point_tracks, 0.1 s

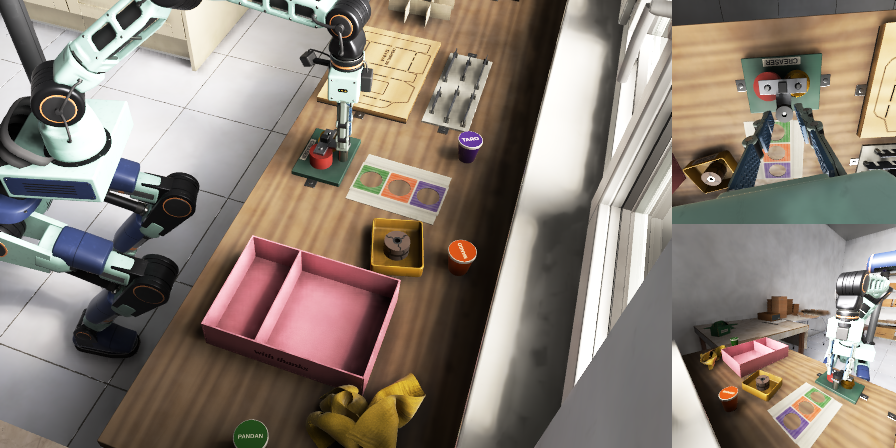R 17 -190 1376, -2 64 77, 15 -76 64, 39. Base. Camera 1732, 2 -65 -76
0: (344.7, 87.6, 1.284)
1: (341.1, 142.5, 1.357)
2: (344.9, 123.9, 1.395)
base: (0.000, 0.000, 0.000)

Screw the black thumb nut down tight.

0: (344.9, 86.8, 1.282)
1: (347.0, 141.6, 1.356)
2: (339.3, 123.4, 1.392)
